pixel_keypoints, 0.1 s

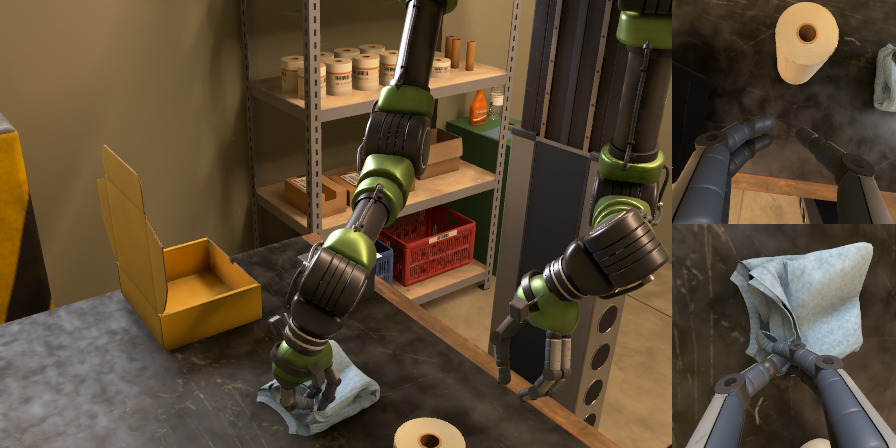R -36 270 1078, 11 71 70, 80 -48 37, 0, tips 0 -3 145, 12 -4 144, -12 6 147. L 245 213 958, -27 93 23, -61 -35 71, 24, tips 0 21 146, 12 -20 147, -12 -20 146. Base. Camera 1612, 0 -90 -44

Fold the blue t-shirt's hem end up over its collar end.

R467691507472765505483754505t500531478i500481487m500473484 L710613500666720502694747498t500500500i500500500m500500500 B500500500
